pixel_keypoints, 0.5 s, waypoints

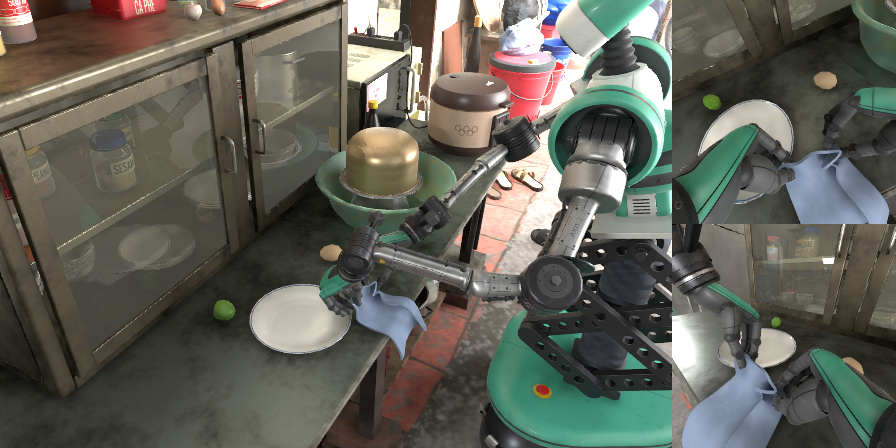R 83 135 1278, -25 97 -6, -97 -25 2, 8, tips 15 35 124, 21 57 126, 4 58 126, -13 57 122, -29 60 110. L 38 165 1203, 37 70 61, 84 3 -54, 0, tips 16 -39 125, 22 -54 126, 3 -48 125, -12 -47 122, -27 -49 109. Camera 841, 0 -84 -54

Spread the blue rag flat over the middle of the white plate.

R547511500545590500525583500t500492500i500510499m500508499r500509499l502509499 L496559500t501482493i498512496m501503498r500499500l500499500
